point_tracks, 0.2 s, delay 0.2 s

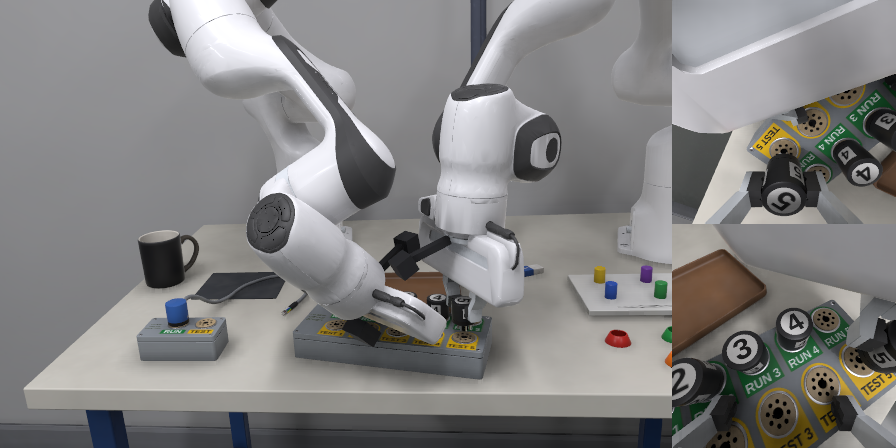R 91 138 872, 58 50 64, 65 18 -74, 80. L 171 108 834, -1 97 26, -35 -24 90, 31. Camera 444, -7 -96 -29
0: (351.0, 284.1, 0.796)
1: (374.9, 311.8, 0.909)
2: (427.0, 332.9, 0.836)
10: (469.0, 217.1, 0.803)
11: (452.8, 297.5, 0.857)
12: (473.3, 311.3, 0.811)

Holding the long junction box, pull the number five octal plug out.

0: (346.9, 279.4, 0.790)
1: (370.9, 308.8, 0.903)
2: (423.1, 329.8, 0.830)
10: (468.6, 207.5, 0.807)
11: (458.3, 292.5, 0.845)
12: (468.0, 297.3, 0.828)
